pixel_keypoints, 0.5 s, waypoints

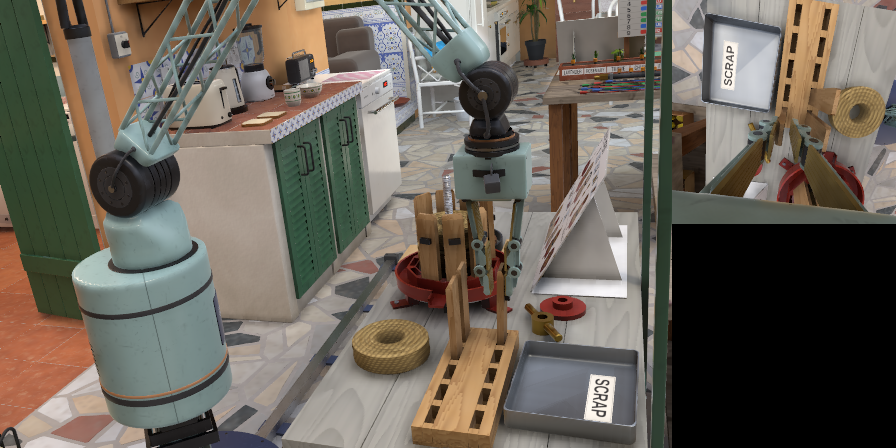R 290 99 1237, 12 94 33, -92 -1 38, 24. Base. Camera 690, -13 -94 -33

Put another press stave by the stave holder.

R652400487670499485642498489
